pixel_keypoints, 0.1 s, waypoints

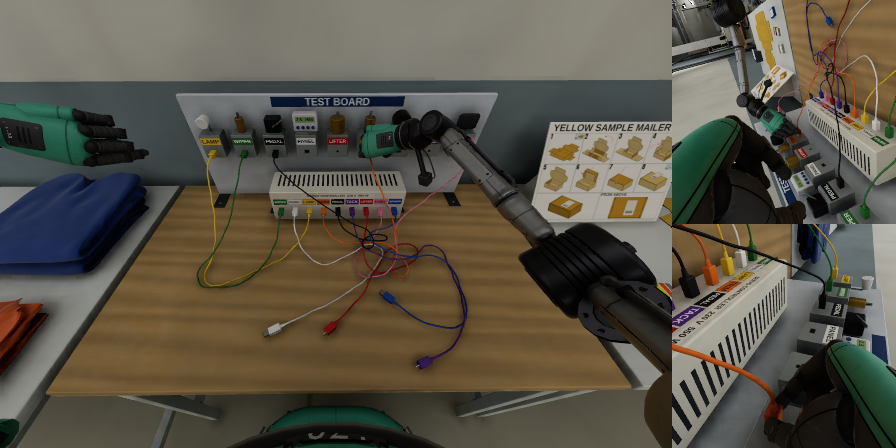R 95 -199 680, -5 -14 99, -99 10 -4, 2, tips 17 34 123, 16 58 125, 6 45 63, -10 43 56, -22 42 51. L -358 -129 419, 27 -26 93, -94 -29 19, 12, tips 16 -28 124, 15 -65 126, 6 -43 74, -10 -40 66, -21 -39 59. Base. Head 0 43. Camera 566, 0 -69 -73

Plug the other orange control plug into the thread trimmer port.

R542384514535394511530395512t503532485i507468483m500500500r500499500l501500500 L198384504289384504305392502t500501500i501500500m500500500r500499499l499500500 B500499500 E500498
